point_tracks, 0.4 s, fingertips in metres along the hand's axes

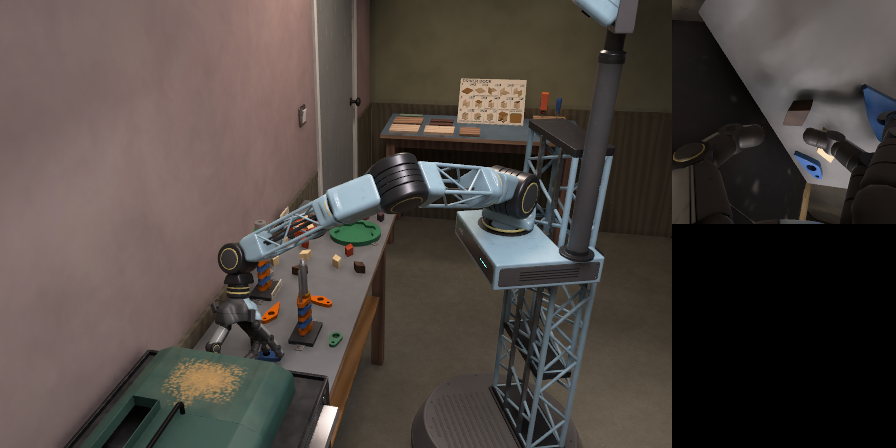R -259 365 1477, -3 100 2, 67 0 74, 47, tips 0 -36 158, 30 126 156, 0 34 161, -30 125 156. Base. Camera 1017, -2 -90 -43
0: (236.5, 317.3, 1.474)
1: (224.8, 365.7, 1.452)
2: (245.5, 361.0, 1.501)
3 thumb: (0.000, -0.036, 0.158)
4 index: (0.030, 0.126, 0.156)
5 middle: (0.000, 0.034, 0.161)
6 ring: (-0.030, 0.125, 0.156)
base: (0.000, 0.000, 0.000)

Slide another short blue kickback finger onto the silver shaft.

0: (235.0, 310.2, 1.481)
1: (223.1, 358.2, 1.457)
2: (243.7, 354.2, 1.507)
3 thumb: (0.000, -0.037, 0.159)
4 index: (0.030, 0.122, 0.159)
5 middle: (0.000, 0.034, 0.160)
